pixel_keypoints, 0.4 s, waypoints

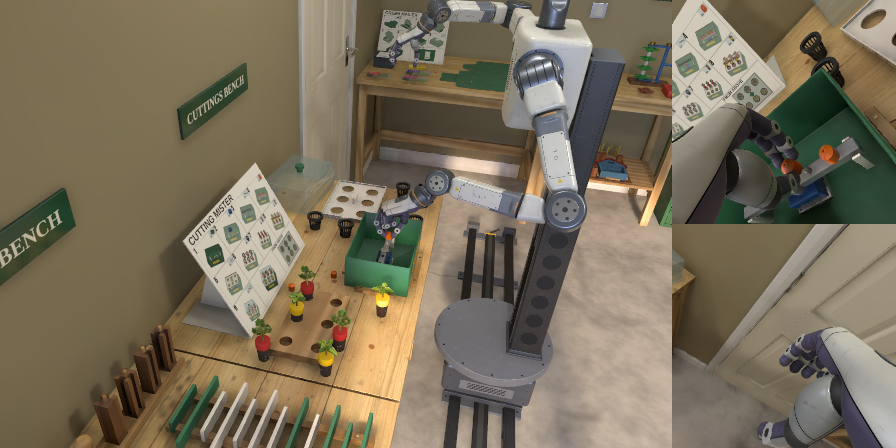R 260 -613 2051, -2 84 54, -97 -16 21, 65, tips 14 7 125, 21 87 125, 4 87 125, -12 88 122, -27 88 109. L 156 25 1575, -15 87 47, 96 24 -14, 10, tips 15 -35 124, 24 -59 125, 6 -59 124, -10 -43 56, -22 -42 51. Base. Camera 1771, 2 -84 -54

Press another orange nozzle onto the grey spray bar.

R570210500577260500558257499t501499500m500500500r500500500l500502500 L560460503555515504548512503t502484495i498508497m500506497r500500500l500500500
